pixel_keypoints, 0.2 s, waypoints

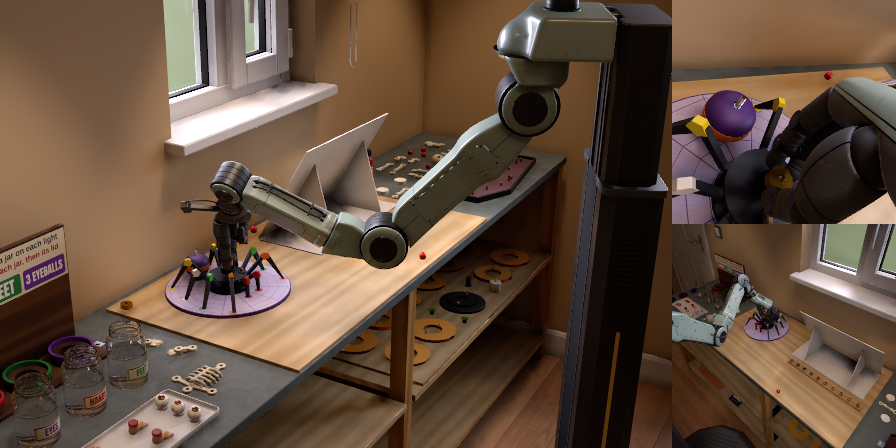R -248 82 2192, -1 93 37, -8 -37 93, 17, tips 20 37 148, 31 73 150, 8 73 149, -13 52 67. Base. Camera 979, 1 -93 -37

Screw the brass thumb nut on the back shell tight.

R389478500390555503392548497t501508498i499496499m500498499r500500500 B500500500
